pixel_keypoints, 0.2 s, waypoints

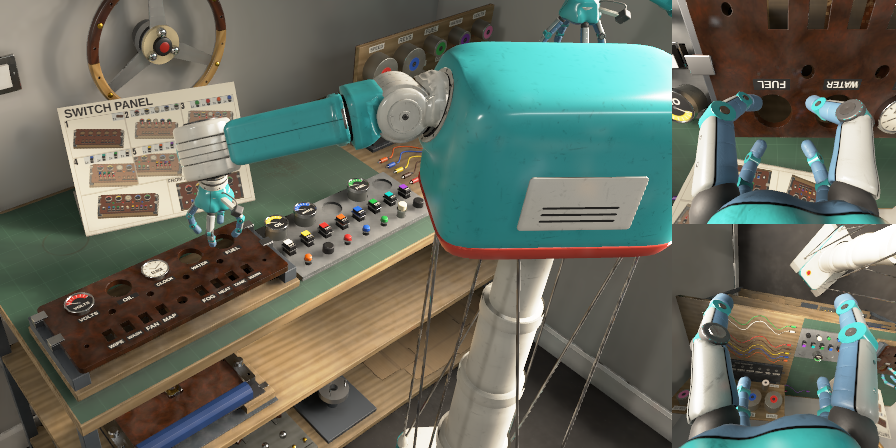R 498 -366 1543, -6 79 62, -99 1 -11, 126, tips 0 -73 123, 72 0 123, 0 72 123, -72 0 123. L -262 14 1584, -5 78 62, -8 61 -79, 65, tips 0 39 123, 39 0 123, 0 -39 123, -40 0 123. Base. Camera 1111, 6 -78 -62

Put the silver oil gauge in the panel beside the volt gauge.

R746162500 L398430519396515517404477519t500499500i500500500m500500500r500500500 B500500500
